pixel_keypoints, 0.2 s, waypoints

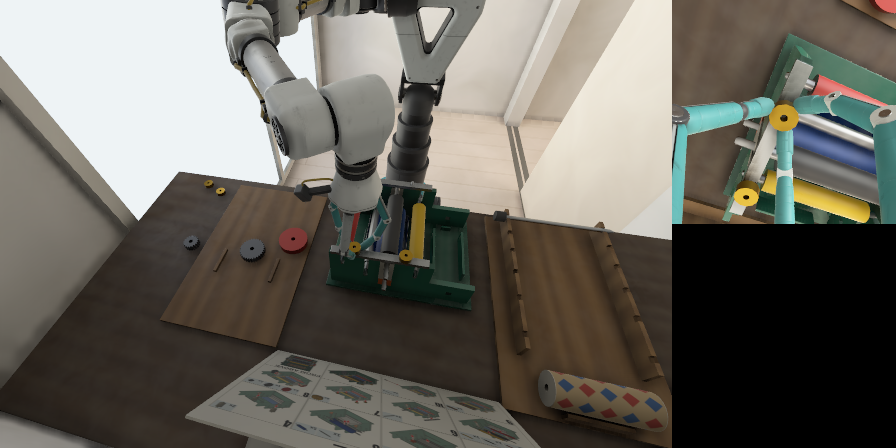R 36 46 603, 4 63 78, 33 -74 58, 20, tips 0 -16 198, 14 8 199, -14 9 199. Base. Camera 644, -4 -63 -77

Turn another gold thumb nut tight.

R519472498512539511523529486t500513496i479490492m517487493 B500500500
